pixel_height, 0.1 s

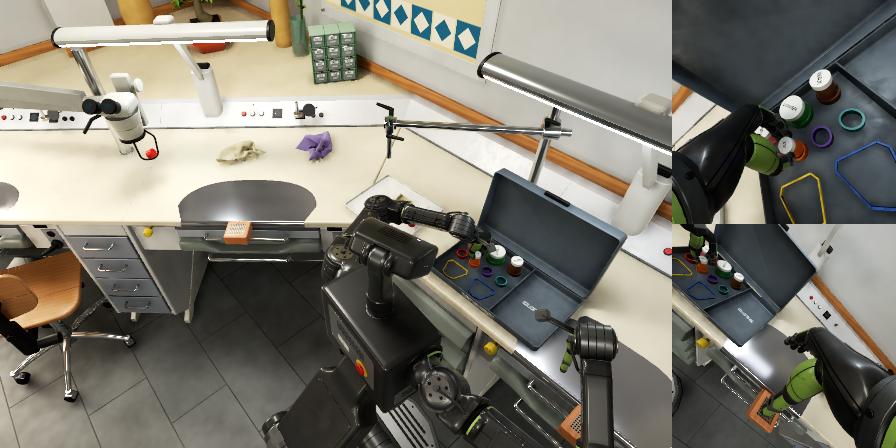R 496 989 526, -1 100 0, 63 0 78, 96, tips 15 -12 123, 21 106 124, 4 106 125, -13 107 122, -28 104 102. L 402 1178 984, -1 100 0, -77 -1 -64, 20, tips 14 -29 124, 24 -64 125, 6 -64 125, -10 -43 56, -22 -42 51. Base. Camera 1235, -4 71 70, 100 6 0

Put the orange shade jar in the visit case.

R572348246 L476254053500500500485t502481494i498510497m500509496r500500500l501500500 B500500500
